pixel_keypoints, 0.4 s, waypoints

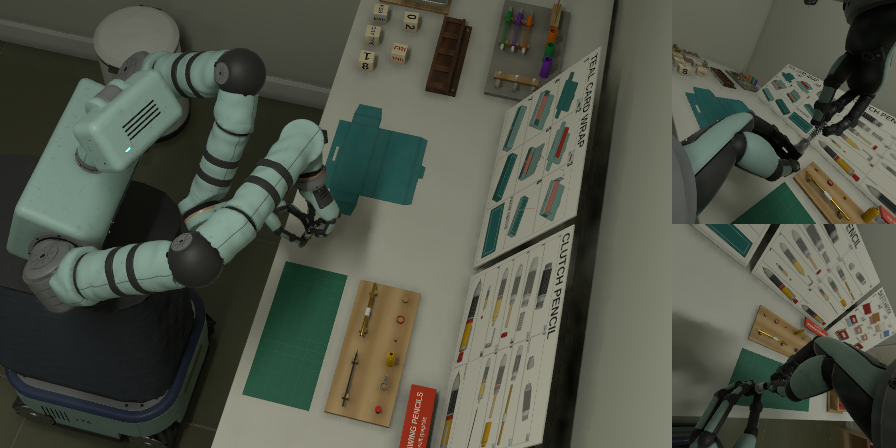R -40 0 1893, -32 46 83, 69 71 -13, 0, tips 12 31 105, 17 40 105, 4 47 106. L -63 22 1946, 74 66 -9, -63 65 -43, 10, tips 12 -27 105, 18 -50 105, 3 -50 106. Base. Camera 1777, 2 -53 -84

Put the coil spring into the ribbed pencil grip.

R498457501475496502481507502t500505498i500500500m500496497 L421455500464521501471511499t501478491i499512495m501510496 B500500500
